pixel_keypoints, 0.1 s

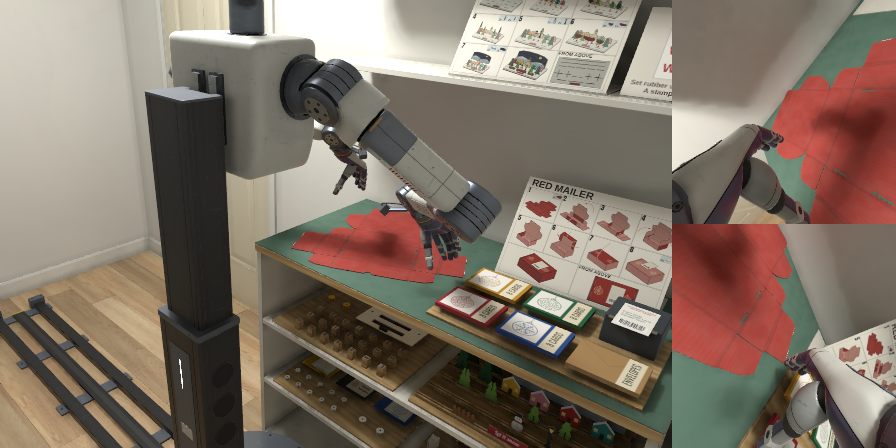R 279 100 1424, 20 98 6, 53 -16 83, 96, tips 15 -12 123, 21 106 124, 4 106 125, -13 107 122, -28 104 102. L 43 -111 1651, -23 85 47, -72 18 -67, 96, tips 15 12 123, 21 -106 124, 4 -106 125, -13 -107 122, -28 -104 102. Base. Camera 1590, 4 -92 -40

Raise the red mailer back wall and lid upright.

R592492502 L511410513486463513512456513 B500500500
